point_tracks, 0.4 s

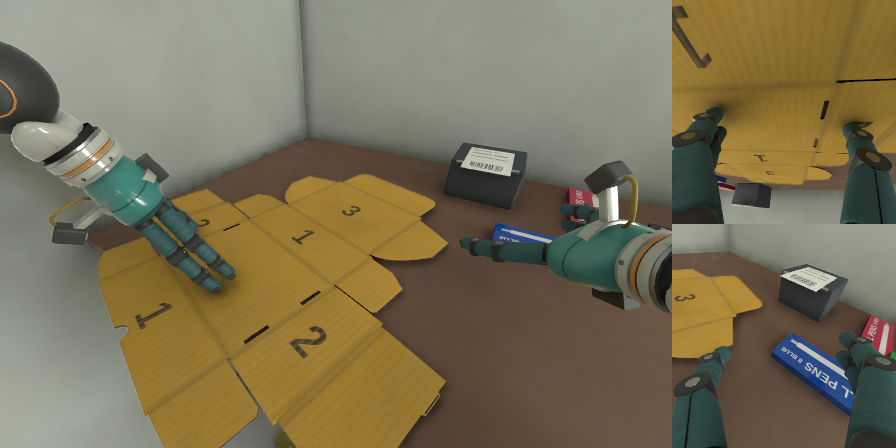R 243 9 374, -4 -16 99, 97 -24 0, 120, tips 0 -69 146, 12 68 147, -12 68 147. L -186 32 396, 38 61 69, -58 -42 69, 126, tips 0 76 145, 12 -74 147, -12 -74 147. Base. Head 13 34. Camera 1048, 0 -83 -56
0: (613.5, 255.4, 0.255)
1: (469.3, 243.2, 0.373)
2: (573.4, 217.2, 0.374)
3: (0.000, -0.069, 0.146)
4: (0.012, 0.068, 0.147)
5: (-0.012, 0.068, 0.147)
10: (122.7, 185.3, 0.313)
11: (188.6, 223.7, 0.447)
12: (216.2, 275.2, 0.346)
13: (0.000, 0.076, 0.145)
14: (0.012, -0.074, 0.147)
15: (-0.012, -0.074, 0.147)
base: (0.000, 0.000, 0.000)
head: (0.228, 0.592)

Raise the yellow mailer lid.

0: (646.2, 215.9, 0.227)
1: (487.6, 225.5, 0.342)
2: (567.8, 189.3, 0.349)
3: (0.000, -0.056, 0.146)
4: (0.012, 0.049, 0.147)
5: (-0.012, 0.050, 0.147)
10: (185.8, 156.7, 0.320)
11: (212.5, 213.6, 0.446)
12: (254.8, 259.9, 0.349)
13: (0.000, 0.074, 0.146)
14: (0.012, -0.073, 0.147)
15: (-0.012, -0.073, 0.147)
